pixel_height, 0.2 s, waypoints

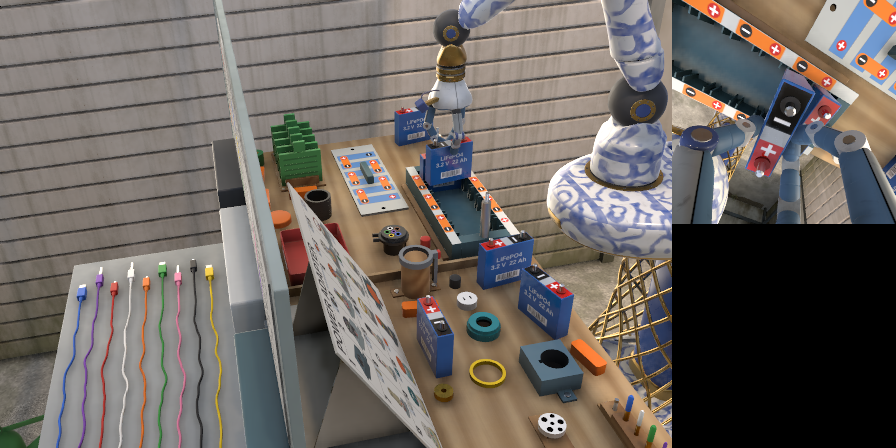R 212 698 1384, 1 100 -3, -20 3 98, 18, tips 0 -29 146, 11 8 142, 1 8 144. Base. Camera 838, -3 54 84, 100 5 0

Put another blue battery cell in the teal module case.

R449142142500500500485t500530486i479486484m517472478
